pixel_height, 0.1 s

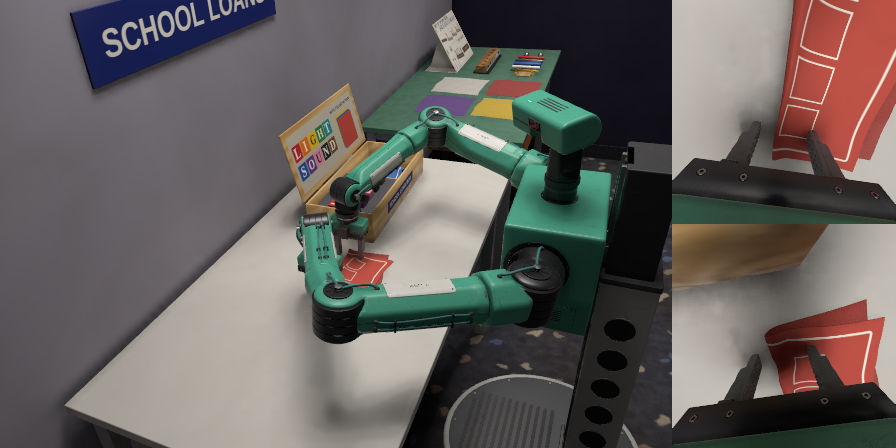R -22 941 1385, 0 100 0, 91 -1 -41, 60. L -101 941 1202, 0 100 -1, 91 0 -41, 60. Base. Camera 961, -4 52 86, 100 7 0

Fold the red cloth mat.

R348252020500500500500 L321291021 B500500500
